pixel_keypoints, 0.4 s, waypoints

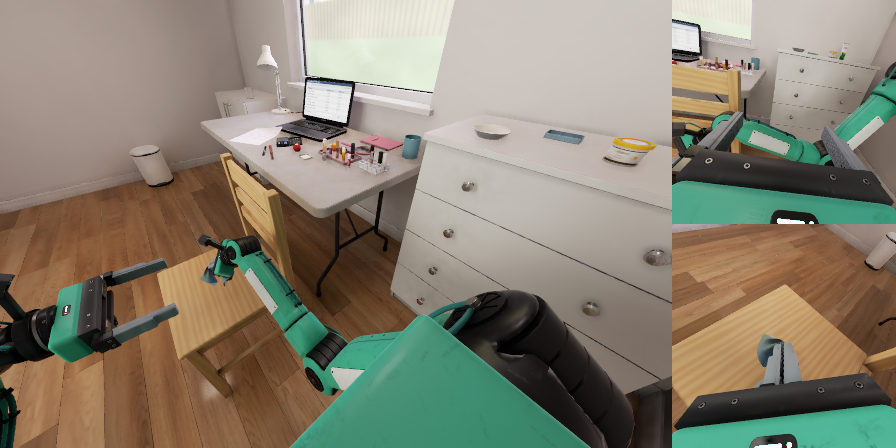R -417 139 760, -75 33 58, 1 -87 50, 2. L -300 108 388, 79 -32 53, 61 50 -61, 110. Camera 1178, 0 -79 -62

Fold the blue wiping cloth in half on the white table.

R395552478376569477377564471 L229648500333633500322557500
